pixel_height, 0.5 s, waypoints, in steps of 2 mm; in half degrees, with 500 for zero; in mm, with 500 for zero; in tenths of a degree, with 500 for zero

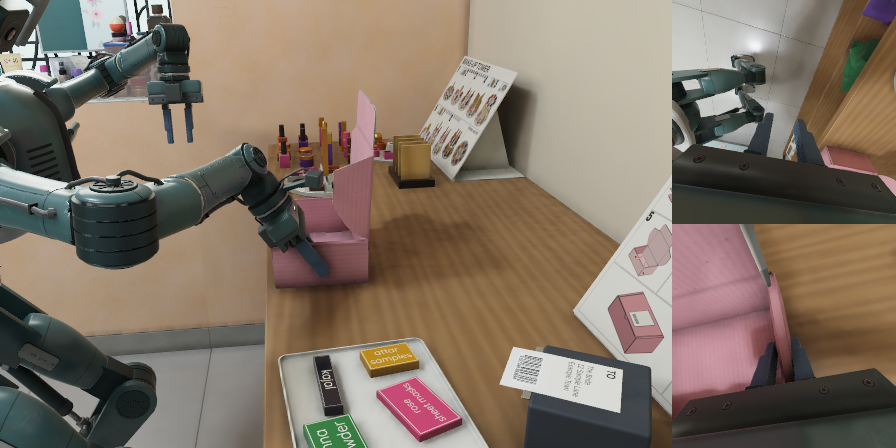R -37 424 903, 55 83 5, 9 -1 -100, 20. L -349 290 1289, 2 98 -17, 99 0 12, 30. Base. Camera 1259, -1 36 93, 100 3 0

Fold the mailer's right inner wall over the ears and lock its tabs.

R321266417498500500487 L179137484 B500500500
